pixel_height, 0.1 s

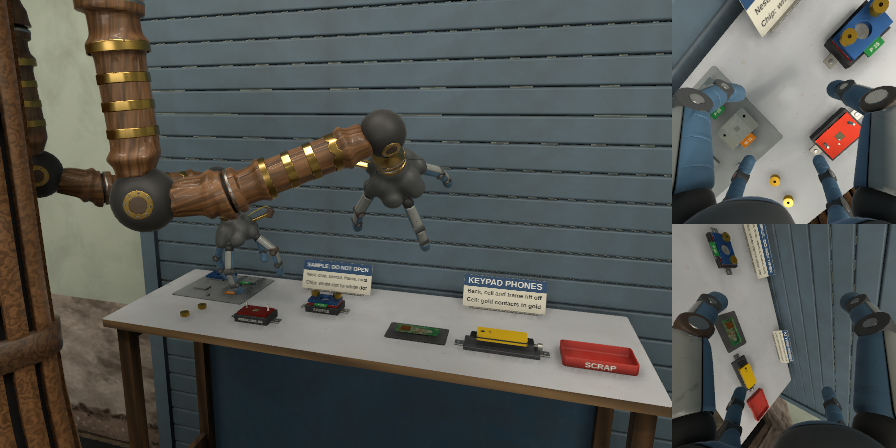R 145 221 1122, 23 59 77, 90 -43 6, 195, tips 0 -110 179, 109 0 179, 0 109 179, -109 0 179. L -244 477 1414, 26 95 17, 92 -19 -34, 154, tips 0 90 179, 83 0 179, 0 -84 179, -84 0 179. Base. Camera 571, 0 23 97, 100 0 0

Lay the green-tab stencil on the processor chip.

R401203350500500500500 L250265097514500489483t500492500i487500500m500512500r512500500 B500500500
